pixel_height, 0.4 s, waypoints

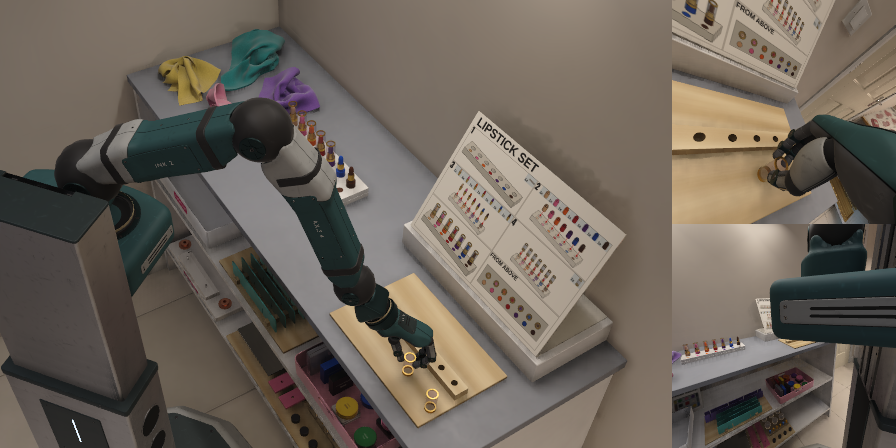R 162 1339 964, 0 100 0, 98 1 -21, 15, tips 15 32 124, 24 62 125, 6 62 125. Base. Camera 1401, 1 71 70, 100 -1 0

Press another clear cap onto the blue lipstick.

R399324081500487499485t501513496i499494498m500494497 B500500500
